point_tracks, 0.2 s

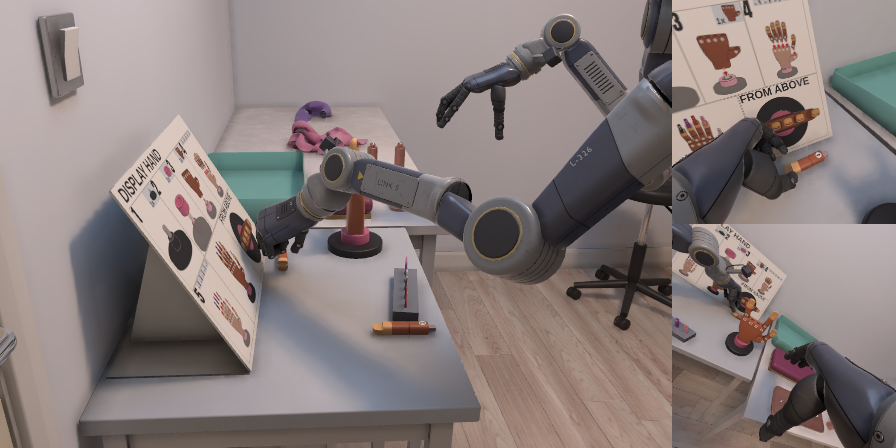R 269 -192 1177, -20 90 39, -98 -21 0, 96, tips 15 -12 123, 21 106 124, 4 106 125, -13 107 122, -28 104 102. L -98 42 1060, -2 64 77, 100 -2 4, 17, tips 15 -24 124, 15 -69 125, 6 -44 74, -10 -40 66, -21 -39 59. Base. Camera 494, 0 -92 -38
0: (487.7, 66.6, 1.130)
1: (498.1, 133.2, 1.177)
2: (441.3, 120.6, 1.176)
3: (0.015, -0.012, 0.123)
4: (0.021, 0.106, 0.124)
5: (0.004, 0.106, 0.125)
6: (-0.013, 0.107, 0.122)
7: (-0.028, 0.104, 0.102)
10: (277.2, 201.9, 0.968)
11: (291.1, 246.2, 1.061)
12: (270.4, 246.6, 1.059)
13: (0.015, -0.024, 0.124)
14: (0.015, -0.069, 0.125)
15: (0.006, -0.044, 0.074)
16: (-0.010, -0.040, 0.066)
17: (-0.021, -0.039, 0.059)
base: (0.000, 0.000, 0.000)

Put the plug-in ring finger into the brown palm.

0: (487.7, 66.6, 1.130)
1: (498.1, 133.2, 1.177)
2: (441.3, 120.7, 1.176)
10: (277.7, 204.0, 0.970)
11: (291.5, 248.1, 1.063)
12: (270.7, 248.4, 1.061)
16: (-0.010, -0.041, 0.066)
